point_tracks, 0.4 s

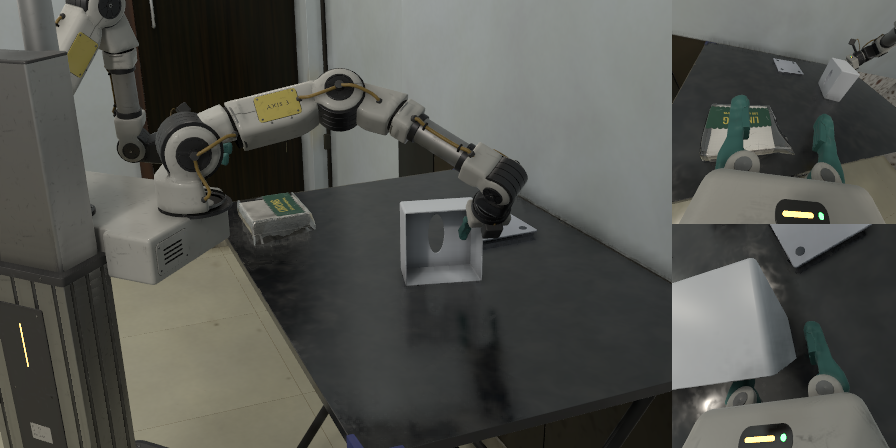R 270 13 1537, -5 44 90, 99 -7 8, 44. L -239 -152 1756, 99 10 8, 4 35 -94, 72. Camera 673, -4 -93 -36
0: (492.5, 200.5, 1.429)
1: (461.9, 231.0, 1.534)
2: (495.0, 228.7, 1.539)
10: (167.8, 146.8, 1.747)
11: (221.9, 158.4, 1.713)
12: (225.8, 146.8, 1.799)

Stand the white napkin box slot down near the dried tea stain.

0: (492.7, 200.7, 1.428)
1: (472.4, 230.4, 1.535)
2: (484.7, 229.5, 1.537)
10: (167.7, 146.9, 1.747)
11: (221.9, 158.4, 1.713)
12: (225.8, 146.8, 1.799)
